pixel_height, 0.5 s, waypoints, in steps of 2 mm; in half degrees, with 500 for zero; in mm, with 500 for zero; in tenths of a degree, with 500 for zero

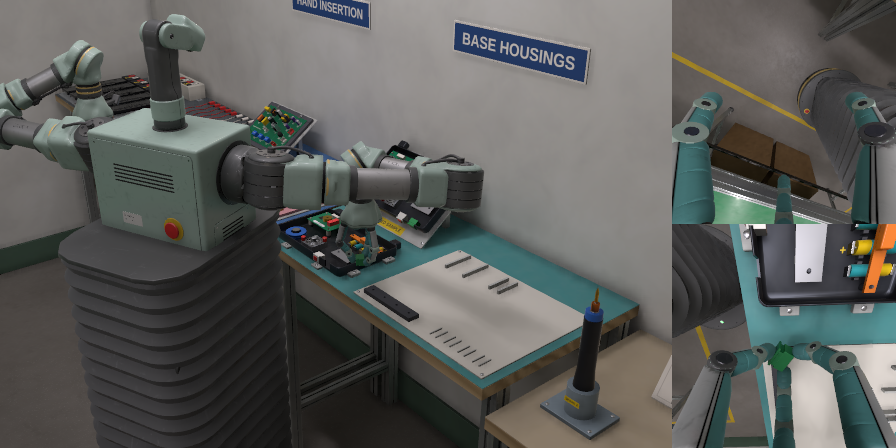R 44 857 1594, 0 100 0, 100 0 7, 24, tips 0 -20 146, 17 10 146, -18 10 146. L -608 670 1815, 0 100 0, 100 0 9, 142, tips 0 82 147, 71 -41 147, -71 -41 147. Base. Camera 1711, -1 44 90, 100 2 0

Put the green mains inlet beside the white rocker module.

R329250418500439500485t500506498i495495498m506496497 L098153520500500500500 B500500500
